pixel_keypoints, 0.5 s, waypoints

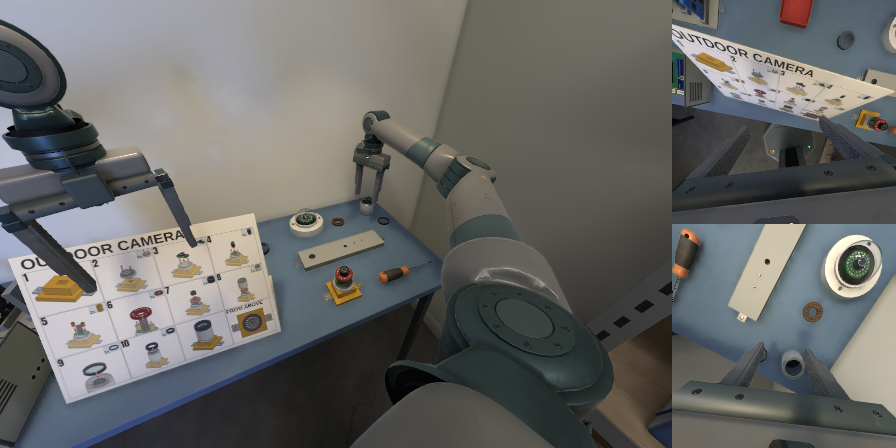R 117 -112 867, -5 82 57, -71 -43 56, 73. L -314 57 366, 0 80 60, 72 -42 56, 128. Base. Camera 555, 0 -80 -60

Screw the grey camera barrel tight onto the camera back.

R533416583540462586522451577 L262454501357520500248588500 B500500500
